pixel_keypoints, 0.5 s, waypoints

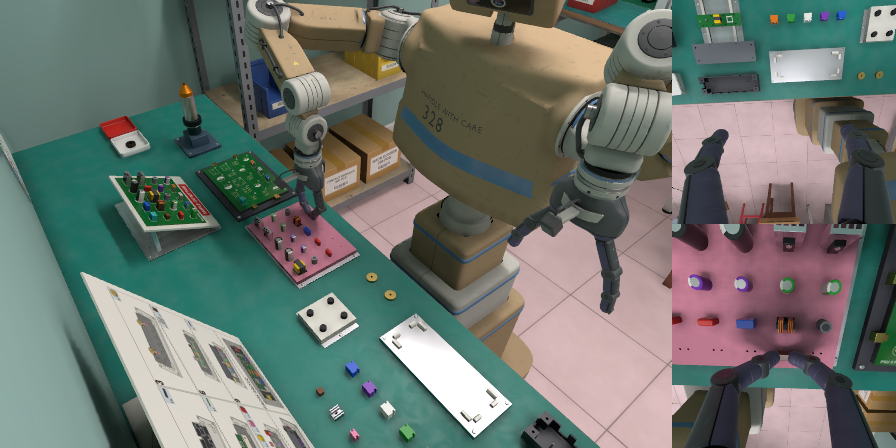R -60 -29 1139, 0 73 68, -59 -55 59, 8, tips 0 -13 145, 0 12 146. L 308 62 662, 0 73 68, -59 -55 59, 126, tips 0 75 146, 0 -74 147. Base. Camera 787, 0 -73 -68

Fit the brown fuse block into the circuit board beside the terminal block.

R457392486462459489458453485t500507497i500489495 L751467500678521500769617500 B500500500
